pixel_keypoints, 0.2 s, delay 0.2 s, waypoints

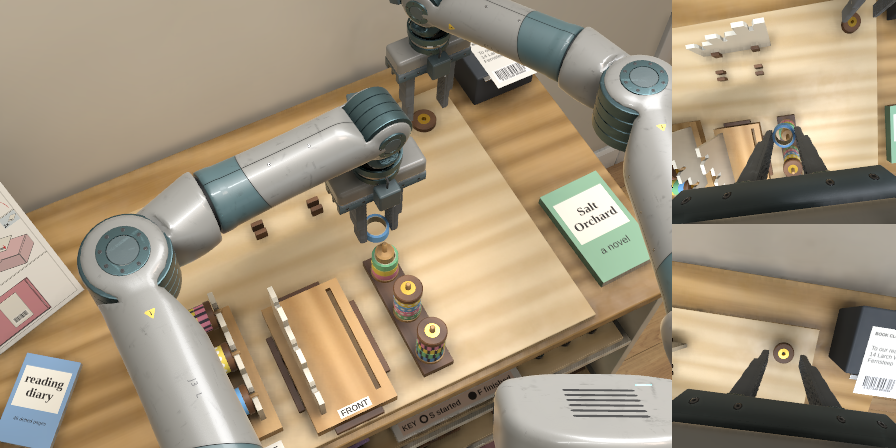R 152 -203 1508, 5 50 87, 90 -39 17, 56. L 59 3 1299, 4 49 87, 91 -39 17, 39. Base. Camera 1279, -5 -49 -87

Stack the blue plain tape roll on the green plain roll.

R590253501568334501607310501 L548451496563504496531526496 B500500500
